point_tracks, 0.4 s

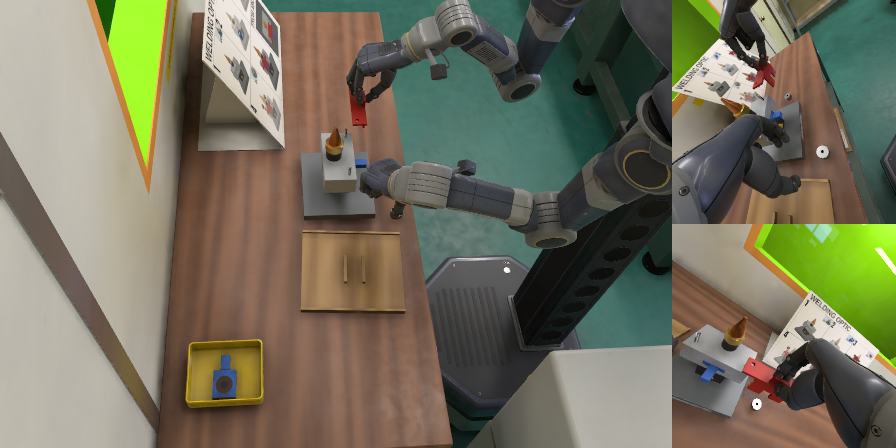R 56 -261 1291, -27 55 79, -96 -16 -22, 1, tips 15 37 124, 24 52 126, 7 54 126, -10 43 56, -22 42 50. L 99 -48 1240, -7 52 85, 42 79 -45, 52, tips 15 -13 125, 24 -80 126, 7 -80 126, -10 -41 65, -22 -39 59. Base. Camera 1093, 5 -56 -83
0: (381.6, 50.1, 1.197)
1: (367.4, 96.3, 1.294)
2: (357.6, 94.2, 1.289)
3: (0.015, 0.037, 0.124)
4: (0.024, 0.052, 0.126)
5: (0.007, 0.054, 0.126)
6: (-0.010, 0.043, 0.056)
7: (-0.022, 0.042, 0.050)
10: (394.7, 161.6, 1.138)
11: (393.8, 212.8, 1.224)
12: (376.9, 184.5, 1.256)
13: (0.015, -0.013, 0.125)
14: (0.024, -0.080, 0.126)
15: (0.007, -0.080, 0.126)
16: (-0.010, -0.041, 0.065)
17: (-0.022, -0.039, 0.059)
base: (0.000, 0.000, 0.000)

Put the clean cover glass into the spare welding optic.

0: (384.6, 78.6, 1.161)
1: (369.6, 124.0, 1.258)
2: (360.0, 122.1, 1.253)
3: (0.019, 0.055, 0.118)
4: (0.021, 0.044, 0.122)
5: (0.006, 0.047, 0.122)
7: (-0.021, 0.042, 0.050)
10: (391.6, 171.0, 1.170)
11: (405.3, 212.9, 1.263)
12: (383.0, 188.5, 1.292)
17: (-0.021, -0.039, 0.059)
